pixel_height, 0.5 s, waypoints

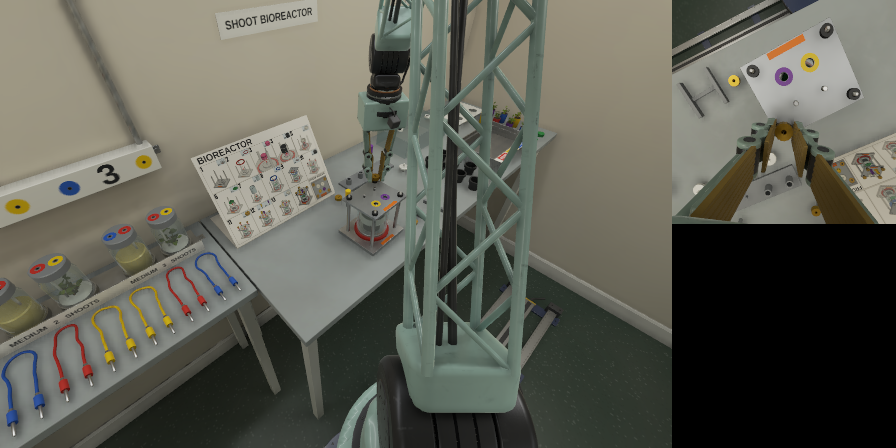R 124 553 803, 0 100 0, -99 0 -17, 26. Base. Camera 738, 0 69 72, 100 0 0

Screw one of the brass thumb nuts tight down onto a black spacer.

R375172185500519500495 B500500500
